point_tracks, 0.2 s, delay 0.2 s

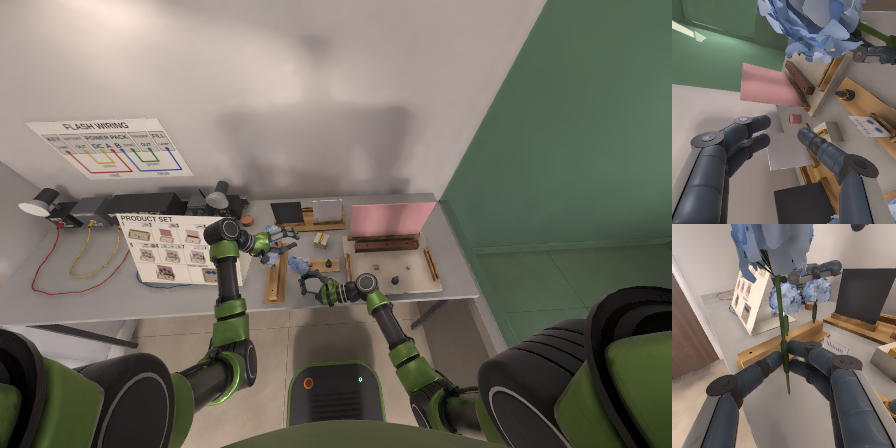R -118 201 812, -83 -25 50, 51 -69 50, 3, tips 0 -9 144, 12 11 146, -12 11 146. L -151 58 798, 88 -9 47, -26 74 62, 29, tips 0 24 146, 12 -22 146, -12 -22 146. Base. Camera 1669, 0 -60 -80
0: (329.6, 292.0, 0.752)
1: (300.7, 281.0, 0.806)
2: (304.3, 275.9, 0.818)
3: (0.000, -0.009, 0.144)
4: (0.012, 0.011, 0.146)
5: (-0.012, 0.011, 0.146)
10: (257.5, 243.7, 0.742)
11: (291.6, 243.9, 0.813)
12: (293.5, 234.5, 0.783)
13: (0.000, 0.024, 0.146)
14: (0.012, -0.022, 0.146)
15: (-0.012, -0.022, 0.146)
base: (0.000, 0.000, 0.000)

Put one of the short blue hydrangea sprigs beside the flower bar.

0: (329.6, 291.9, 0.752)
1: (300.9, 280.7, 0.807)
2: (304.2, 276.2, 0.817)
3: (0.000, 0.001, 0.140)
4: (0.012, 0.002, 0.142)
5: (-0.012, 0.005, 0.143)
10: (245.6, 260.3, 0.729)
11: (281.0, 252.6, 0.801)
12: (279.0, 241.4, 0.776)
14: (0.012, -0.023, 0.146)
